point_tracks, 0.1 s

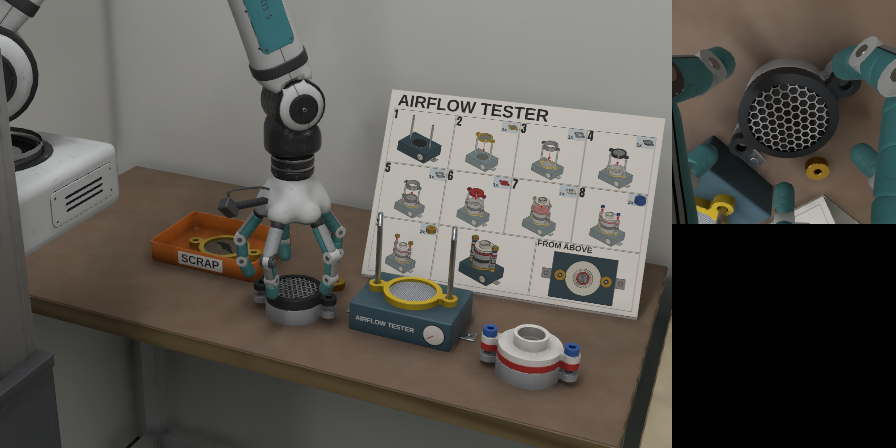R -62 67 1377, -2 91 41, 40 -36 84, 108, tips 0 -62 146, 58 -19 147, 36 50 147, -37 51 147, -59 -19 147. Camera 690, 2 -91 -40
0: (291.9, 191.9, 1.328)
1: (271.3, 288.5, 1.323)
2: (310.4, 252.1, 1.431)
3: (0.000, -0.062, 0.146)
4: (0.058, -0.019, 0.147)
5: (0.036, 0.050, 0.147)
6: (-0.037, 0.051, 0.147)
7: (-0.059, -0.019, 0.147)

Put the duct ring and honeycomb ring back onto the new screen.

0: (292.0, 193.9, 1.329)
1: (271.4, 290.3, 1.324)
2: (310.4, 253.8, 1.432)
4: (0.059, -0.020, 0.147)
5: (0.037, 0.051, 0.146)
7: (-0.060, -0.019, 0.147)
